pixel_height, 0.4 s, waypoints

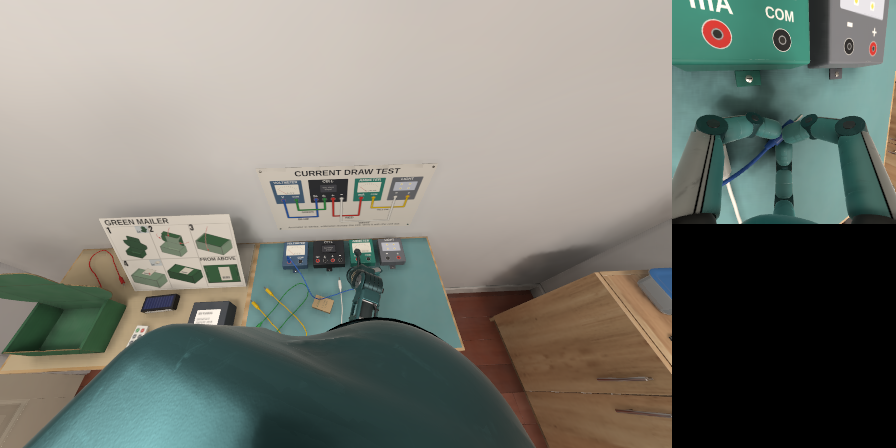R 139 833 329, 45 85 28, 82 -26 -51, 7, tips 0 -12 136, 6 4 132, -14 8 136. Base. Head 31 54. Camera 847, 0 81 58, 100 0 0

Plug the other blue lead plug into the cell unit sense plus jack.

R372277032500500500493t500506495i499500501m509494493 B500500500 E500500
